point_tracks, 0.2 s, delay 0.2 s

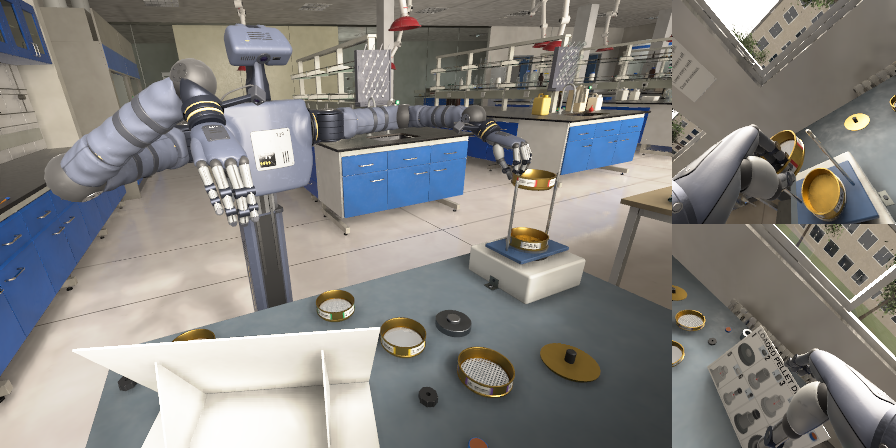R -161 -30 555, 5 93 38, 52 30 -80, 96, tips 15 -12 123, 21 106 124, 4 106 125, -13 107 122, -28 104 102. L 510 -143 957, 22 97 10, -48 3 88, 0, tips 15 -38 124, 21 -54 126, 4 -51 123, -12 -50 121, -28 -59 109. Base. Camera 574, -5 -93 -38
0: (225.6, 130.8, 0.509)
1: (229.1, 196.7, 0.601)
2: (249.3, 214.3, 0.508)
3: (0.015, -0.012, 0.123)
4: (0.021, 0.106, 0.124)
5: (0.004, 0.106, 0.125)
6: (-0.013, 0.107, 0.122)
7: (-0.028, 0.104, 0.102)
10: (504.9, 131.8, 0.945)
11: (508.9, 173.9, 0.965)
12: (515.5, 172.8, 0.948)
13: (0.015, -0.038, 0.124)
14: (0.021, -0.054, 0.126)
15: (0.004, -0.051, 0.123)
16: (-0.012, -0.050, 0.121)
17: (-0.028, -0.059, 0.109)
base: (0.000, 0.000, 0.000)

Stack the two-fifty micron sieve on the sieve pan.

0: (225.3, 130.7, 0.510)
1: (228.9, 196.6, 0.601)
2: (249.0, 214.2, 0.508)
10: (505.0, 167.3, 0.972)
11: (508.9, 207.5, 0.992)
12: (515.3, 207.0, 0.974)
13: (0.014, -0.054, 0.118)
14: (0.020, -0.043, 0.121)
16: (-0.011, -0.045, 0.119)
